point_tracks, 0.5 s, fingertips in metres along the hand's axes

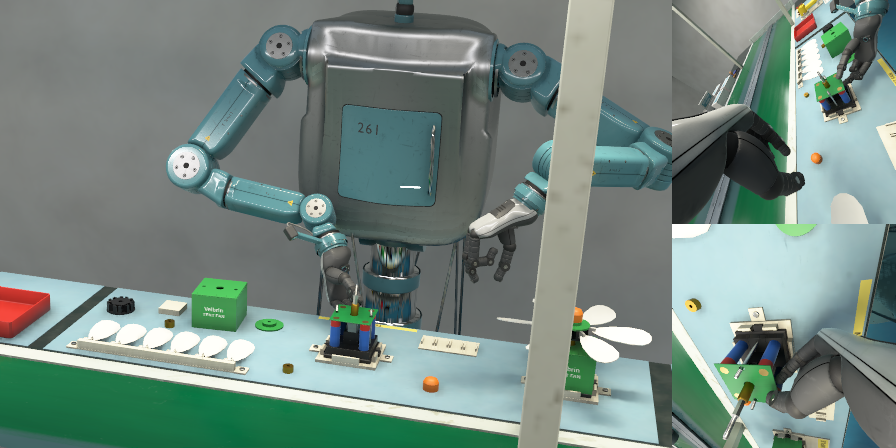R 40 153 1892, 45 38 -81, 0 90 43, 5, tips 15 32 124, 16 61 125, 7 44 72. L 257 86 1730, -5 95 30, 97 -3 25, 16, tips 15 -25 124, 16 -68 125, 7 -44 74. Base. Camera 810, 5 -95 -31
0: (327.6, 277.5, 1.988)
1: (356.4, 298.9, 1.886)
2: (356.4, 310.5, 1.897)
3 thumb: (0.015, 0.032, 0.124)
4 index: (0.016, 0.061, 0.125)
5 middle: (0.007, 0.044, 0.072)
10: (492.2, 206.4, 1.693)
11: (495.3, 273.1, 1.734)
12: (475.9, 274.0, 1.725)
13 thumb: (0.015, -0.025, 0.124)
14 index: (0.016, -0.068, 0.125)
15 middle: (0.007, -0.044, 0.074)
base: (0.000, 0.000, 0.000)

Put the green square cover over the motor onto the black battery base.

0: (316.4, 262.0, 2.011)
1: (333.1, 290.5, 1.906)
2: (335.1, 300.8, 1.920)
4 index: (0.016, 0.060, 0.125)
5 middle: (0.007, 0.044, 0.074)
10: (492.2, 206.3, 1.693)
11: (495.1, 273.0, 1.734)
12: (476.0, 273.9, 1.725)
14 index: (0.015, -0.068, 0.125)
